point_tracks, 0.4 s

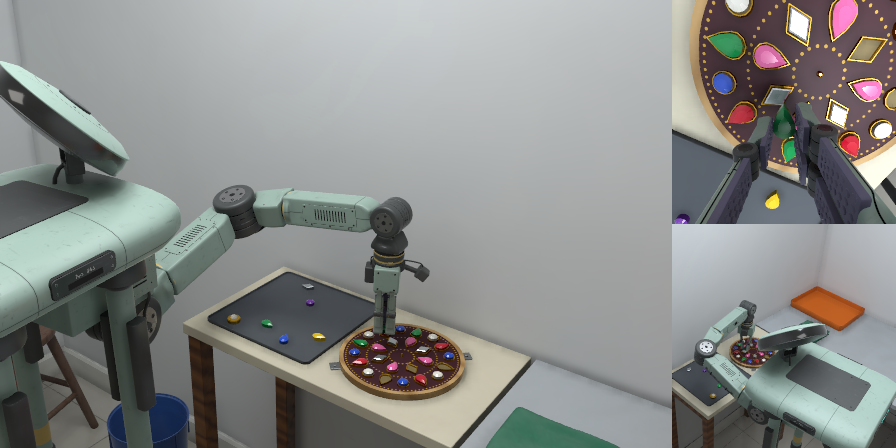R 105 211 1605, -3 91 40, -14 40 -91, 19. Base. Camera 913, 2 -91 -41
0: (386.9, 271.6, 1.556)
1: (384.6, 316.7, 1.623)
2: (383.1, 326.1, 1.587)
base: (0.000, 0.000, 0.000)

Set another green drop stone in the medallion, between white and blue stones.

0: (430.2, 286.5, 1.505)
1: (428.3, 332.9, 1.569)
2: (424.0, 341.8, 1.538)
